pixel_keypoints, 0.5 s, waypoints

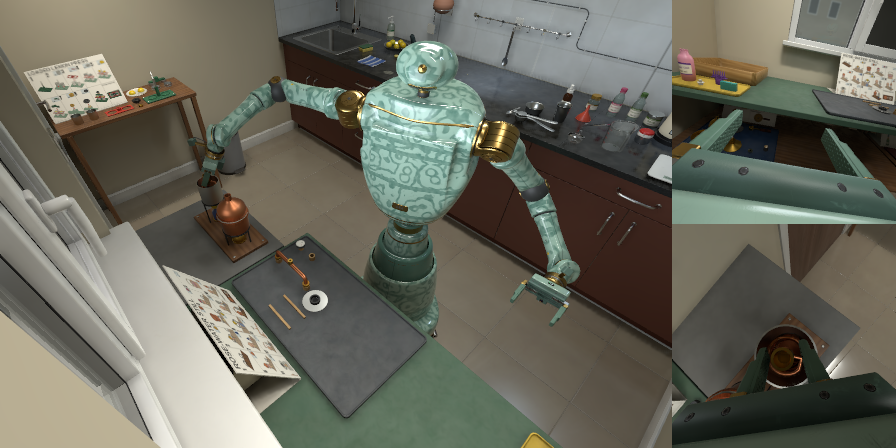R -506 -174 1415, -44 67 60, -6 -69 72, 42. L 603 264 1115, -72 54 -44, -68 -45 57, 110. Base. Camera 1058, -2 -72 -69

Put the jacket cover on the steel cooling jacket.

R376386482368430482370416482 L712591500 B500500500
